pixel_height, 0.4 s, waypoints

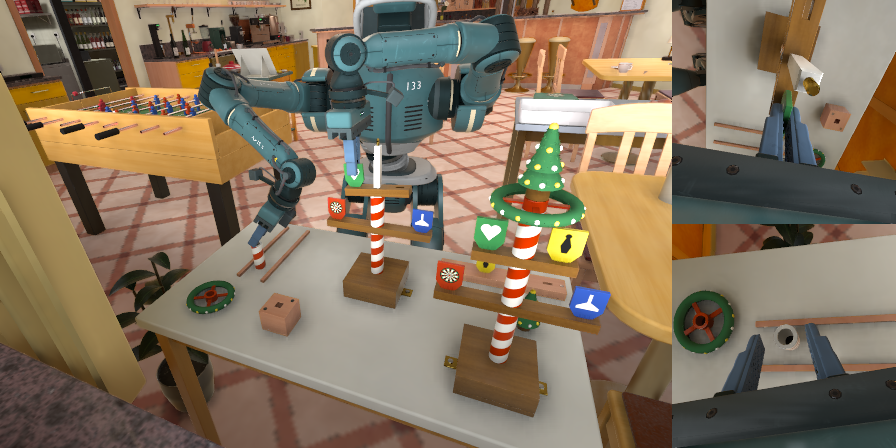R -215 456 762, -57 81 14, 24 0 97, 44. L 21 263 685, 4 100 -2, -39 0 -92, 5. Base. Camera 550, -3 49 87, 100 5 0

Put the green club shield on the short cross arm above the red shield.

R257235094 L355166291504500510495 B500500500
